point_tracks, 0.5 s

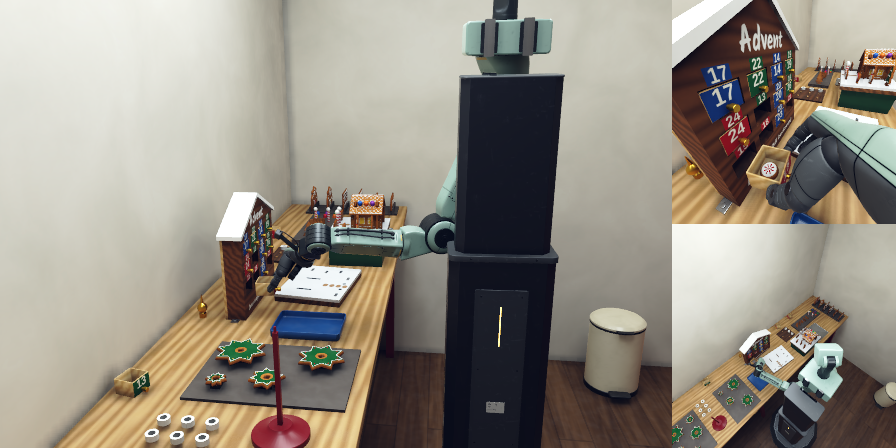R -190 176 1773, -57 78 25, 5 -27 96, 33, tips 20 21 149, 20 92 150, 8 54 75, -14 52 67. Base. Camera 1611, -2 -96 -28
0: (294.4, 250.6, 1.743)
1: (271.3, 284.4, 1.747)
2: (273.9, 277.9, 1.798)
3: (0.020, 0.021, 0.149)
4: (0.020, 0.092, 0.150)
5: (0.008, 0.054, 0.075)
6: (-0.014, 0.052, 0.067)
base: (0.000, 0.000, 0.000)

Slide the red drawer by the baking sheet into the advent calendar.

0: (292.7, 255.1, 1.753)
1: (266.4, 285.2, 1.761)
2: (268.2, 280.6, 1.798)
3: (0.021, 0.040, 0.145)
4: (0.022, 0.073, 0.147)
5: (0.009, 0.054, 0.076)
